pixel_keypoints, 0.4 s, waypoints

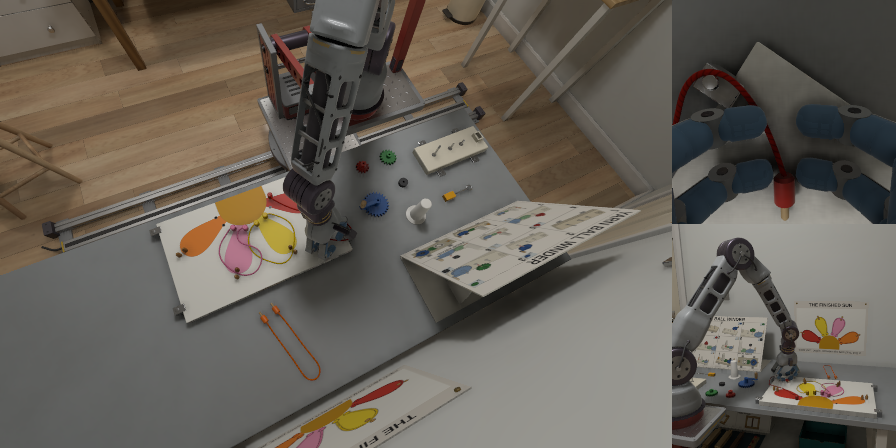R -16 48 797, 14 46 88, -49 80 -34, 16, tips 18 -17 130, 18 15 130, -18 15 130, -18 -15 130. Base. Camera 790, 9 -34 -94

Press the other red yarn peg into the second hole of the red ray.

R485494504497516504489535500t500500500i500502501m500502501r500498501 B500500500
